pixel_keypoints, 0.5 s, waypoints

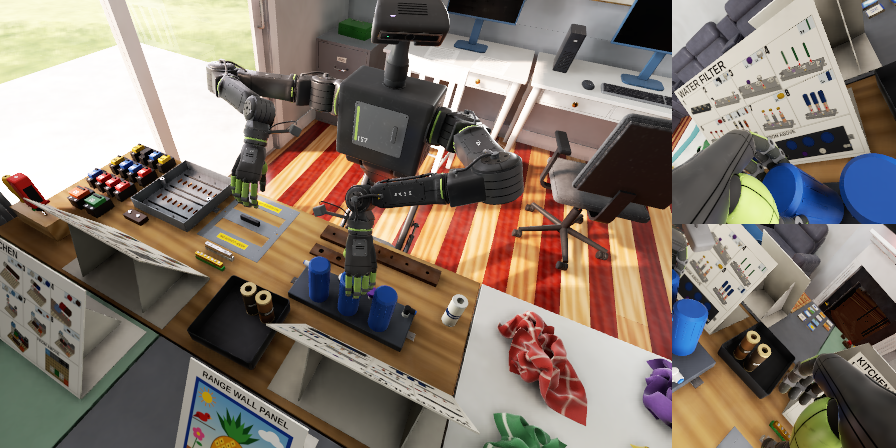R -215 -78 924, -6 69 72, -21 70 -68, 52, tips 15 13 124, 21 80 126, 4 81 125, -12 81 122, -28 83 109. L 38 148 869, -5 69 72, -1 -72 69, 53, tips 16 -12 125, 21 -80 126, 4 -81 126, -13 -75 122, -27 -77 109. Base. Camera 891, 5 -69 -72

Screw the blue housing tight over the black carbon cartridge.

R417403500426445497418467503t500500500i500500500m500500500r500500500l500500500 L519539501523575486505590517t498490499i500504499m501503500r500500500l500500500
